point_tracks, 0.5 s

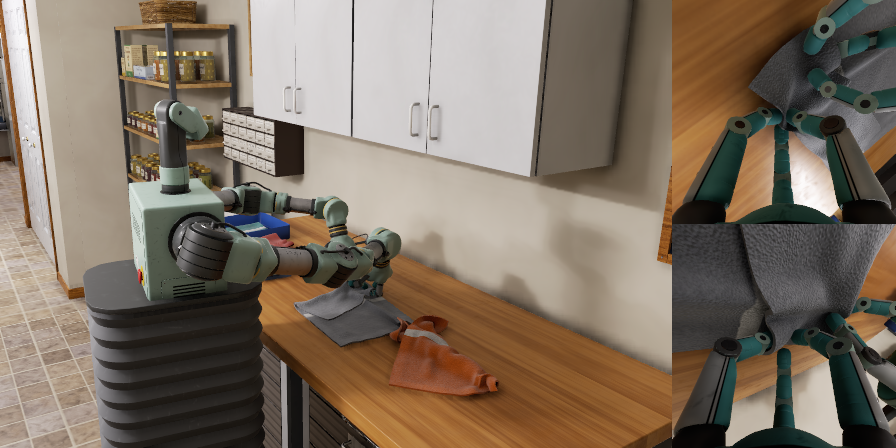R 111 197 1961, -11 60 79, -29 -78 56, 18, tips 0 -17 147, 16 9 147, -14 8 147. L 42 184 2005, 21 97 -8, 48 -18 -86, 6, tips 0 10 146, 8 -5 146, -10 -9 146. Base. Camera 765, 1 -96 -28
0: (376.9, 265.1, 1.866)
1: (372.8, 291.6, 1.950)
2: (368.8, 281.3, 1.972)
3: (0.000, -0.017, 0.147)
4: (0.016, 0.009, 0.147)
5: (-0.014, 0.008, 0.147)
10: (340.3, 244.2, 2.015)
11: (350.2, 280.8, 1.993)
12: (346.1, 281.6, 2.016)
13: (0.000, 0.010, 0.146)
14: (0.008, -0.005, 0.146)
15: (-0.010, -0.009, 0.146)
base: (0.000, 0.000, 0.000)

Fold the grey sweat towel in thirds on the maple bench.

0: (376.7, 266.7, 1.867)
1: (371.7, 290.7, 1.956)
2: (369.6, 285.3, 1.967)
3: (0.000, -0.007, 0.147)
4: (0.007, 0.004, 0.147)
5: (-0.005, 0.003, 0.147)
10: (340.2, 244.1, 2.015)
11: (351.1, 280.5, 1.989)
12: (345.2, 281.7, 2.021)
13: (0.000, -0.012, 0.133)
14: (-0.018, 0.010, 0.126)
15: (0.015, 0.009, 0.126)
